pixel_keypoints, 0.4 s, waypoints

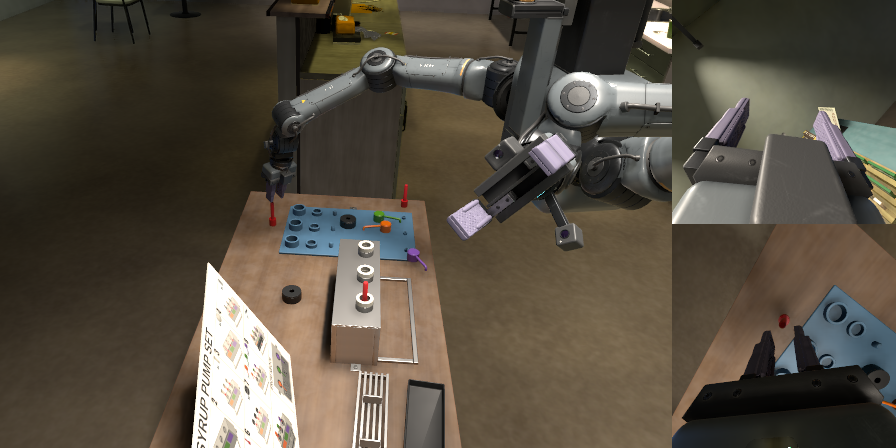R -190 -91 1744, -20 71 68, 75 -34 57, 29. L 160 -29 543, -52 24 -82, -61 58 55, 94. Base. Camera 1748, 3 -85 -53

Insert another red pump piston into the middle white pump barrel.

R441429520429476519442468519
